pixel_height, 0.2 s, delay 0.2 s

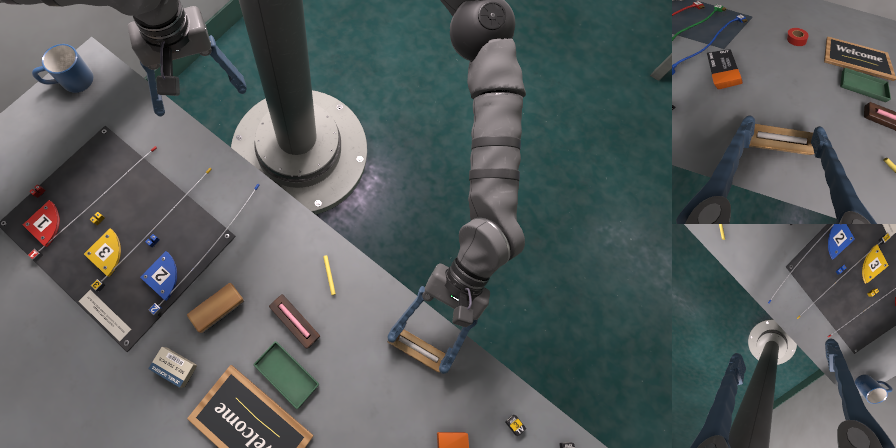R -235 680 448, 0 100 0, -95 0 -30, 124. L 144 891 50, -37 69 -62, -86 0 51, 90. Camera 931, -1 95 31, 100 1 0

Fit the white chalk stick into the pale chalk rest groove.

R198093250 L425338107500500499534
